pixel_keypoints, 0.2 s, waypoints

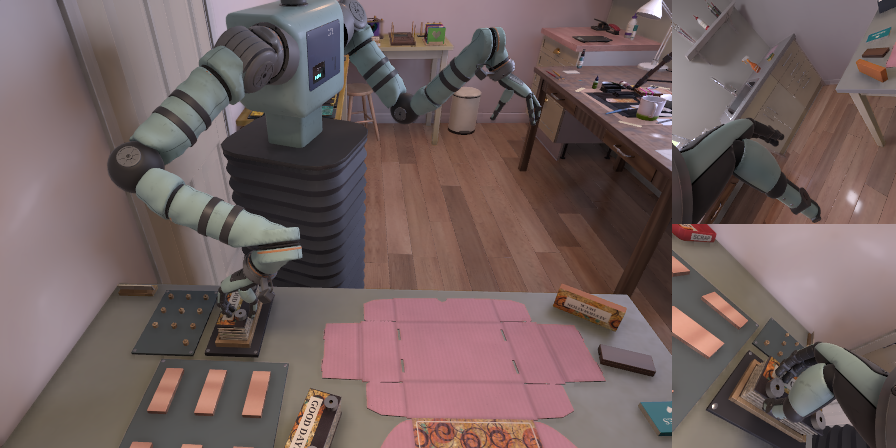R -193 178 840, 3 82 57, -97 -11 21, 32, tips 13 17 104, 20 62 106, 5 61 105. L 467 -277 1096, 2 82 57, -92 -21 34, 81, tips 13 10 103, 18 -89 104, 3 -90 105. Base. Camera 1519, -3 -82 -57

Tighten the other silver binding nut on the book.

R394561501416626510393631491t500503500i500497500m500499501 L685272500 B500500500
